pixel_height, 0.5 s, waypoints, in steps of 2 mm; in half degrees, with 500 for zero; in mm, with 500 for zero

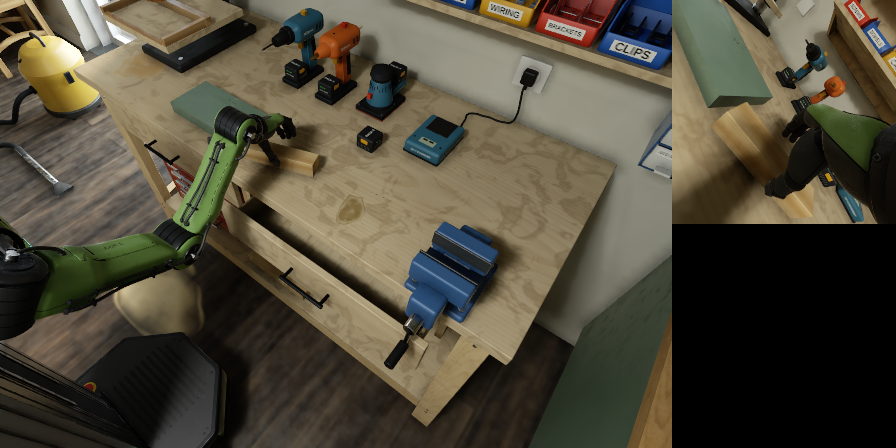R -151 717 794, 31 94 10, 16 -15 98, 73, tips 15 3 125, 21 92 126, 4 90 125, -13 92 122. Camera 1651, -1 80 60, 100 1 0

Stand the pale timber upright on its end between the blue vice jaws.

R280155452500500500486t500500500i500498500m500499500r500499500
